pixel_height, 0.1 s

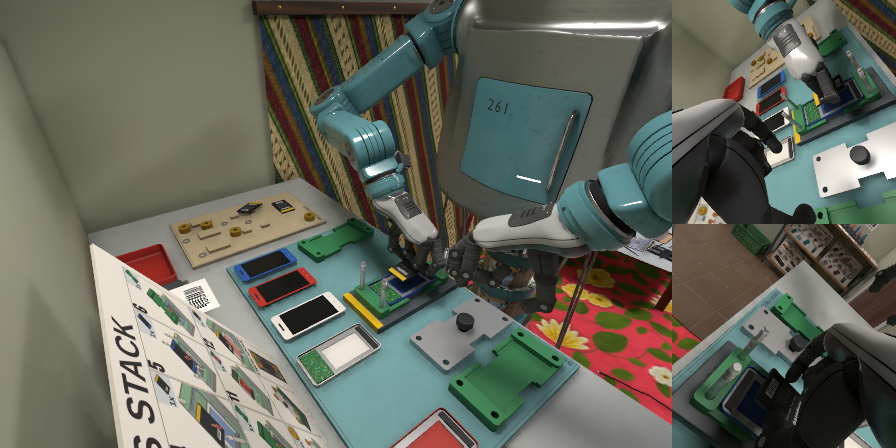R 132 383 486, 3 100 2, 57 0 -82, 20, tips 17 23 107, 17 71 108, 6 44 63. L 189 292 318, 0 100 0, 82 0 -58, 40, tips 15 -9 116, 15 -84 117, 6 -43 74. Base. Camera 443, 0 52 86, 100 0 0

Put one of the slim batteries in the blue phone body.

R410275041499500500485t500504499i500495498m500500500 Lt500500500i500501500m500500500 B500500500
